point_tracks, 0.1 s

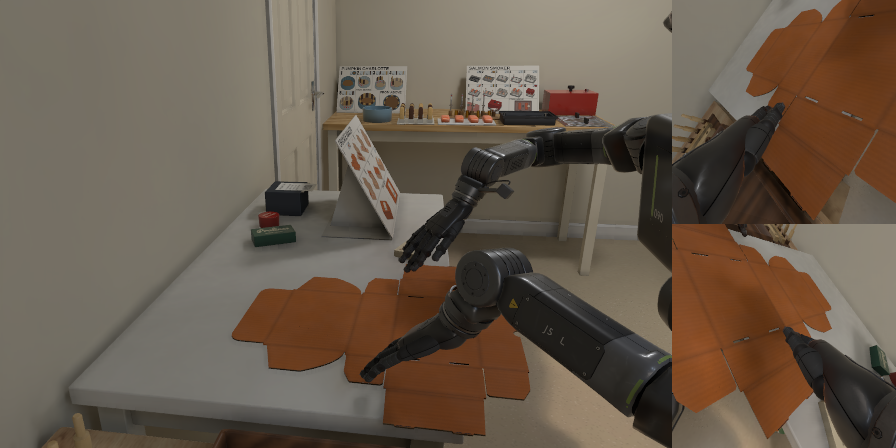R 250 86 1171, 12 93 35, -92 24 -30, 25, tips 56 104 75, 26 140 101, 10 148 108, -17 145 98, -40 123 85. L 144 241 769, 14 95 27, 81 4 -58, 27, tips 56 -104 75, 27 -143 97, 10 -148 108, -18 -145 97, -40 -123 85. Base. Camera 1330, -1 -94 -35
0: (445.3, 211.1, 1.129)
1: (456.6, 259.1, 1.178)
2: (439.1, 264.4, 1.165)
3: (0.056, 0.104, 0.075)
4: (0.026, 0.140, 0.101)
5: (0.010, 0.148, 0.108)
6: (-0.017, 0.145, 0.098)
7: (-0.040, 0.123, 0.085)
10: (426.1, 313.9, 0.737)
11: (449.2, 392.5, 0.755)
12: (419.6, 385.2, 0.782)
13: (0.056, -0.104, 0.075)
14: (0.027, -0.143, 0.097)
15: (0.010, -0.148, 0.108)
16: (-0.018, -0.145, 0.097)
17: (-0.040, -0.123, 0.085)
base: (0.000, 0.000, 0.000)

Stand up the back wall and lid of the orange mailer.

0: (458.1, 215.7, 1.120)
1: (465.0, 265.4, 1.168)
2: (449.6, 270.5, 1.147)
4: (0.027, 0.142, 0.098)
5: (0.005, 0.152, 0.103)
6: (-0.017, 0.145, 0.097)
10: (417.0, 319.9, 0.723)
11: (435.6, 400.2, 0.744)
12: (407.4, 389.4, 0.774)
14: (0.026, -0.143, 0.097)
15: (0.005, -0.152, 0.103)
